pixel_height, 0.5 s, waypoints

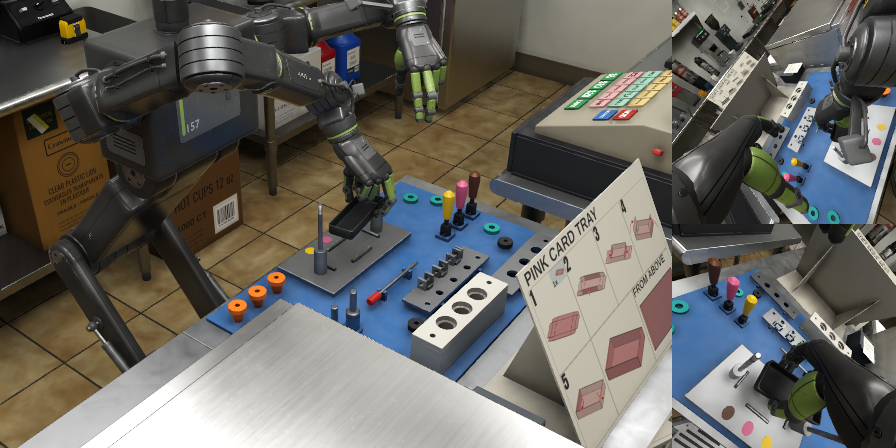R 58 788 1280, -12 99 6, 87 13 -48, 46, tips 15 16 124, 24 77 125, 7 77 125, -10 42 56, -22 42 51. L 142 628 1374, 0 100 0, -31 0 95, 96, tips 15 12 123, 23 -106 124, 6 -106 125, -10 -40 66, -21 -39 60. Base. Camera 908, 0 55 84, 100 0 0

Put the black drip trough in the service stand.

R359225061500517500485t501514498i499493499m500492498r500501499l501499501 L410102280500500501500t500500500i499500500m500500500r500500500l499500500 B500499500
